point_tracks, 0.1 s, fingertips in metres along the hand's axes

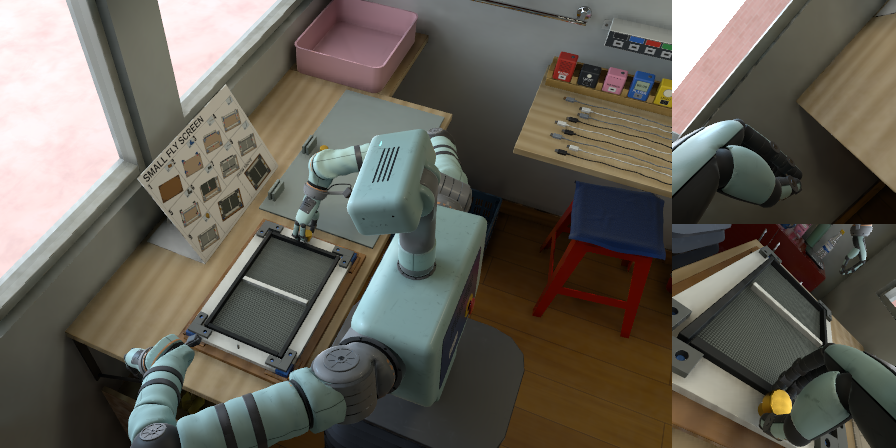R -76 28 1744, 1 66 75, -63 59 -51, 21, tips 12 22 104, 18 55 105, 3 56 105. L -411 322 1394, -8 63 77, 90 37 -21, 0, tips 12 -35 104, 18 -42 105, 4 -41 105. Base. Camera 1384, 0 -66 -75
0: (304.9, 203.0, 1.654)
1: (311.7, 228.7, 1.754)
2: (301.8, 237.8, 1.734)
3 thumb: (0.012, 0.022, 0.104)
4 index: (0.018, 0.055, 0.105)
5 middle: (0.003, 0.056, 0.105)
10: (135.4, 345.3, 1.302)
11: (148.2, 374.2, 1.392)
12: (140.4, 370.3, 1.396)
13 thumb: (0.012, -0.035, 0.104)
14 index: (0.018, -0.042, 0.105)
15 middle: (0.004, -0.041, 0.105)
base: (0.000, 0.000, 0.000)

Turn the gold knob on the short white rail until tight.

0: (304.8, 202.9, 1.654)
1: (311.1, 231.6, 1.748)
2: (302.5, 235.0, 1.740)
3 thumb: (0.015, 0.035, 0.101)
4 index: (0.017, 0.046, 0.103)
5 middle: (0.004, 0.052, 0.104)
10: (135.4, 345.2, 1.302)
11: (148.2, 374.2, 1.392)
12: (140.4, 370.2, 1.396)
13 thumb: (0.013, -0.039, 0.103)
14 index: (0.018, -0.039, 0.104)
15 middle: (0.004, -0.040, 0.105)
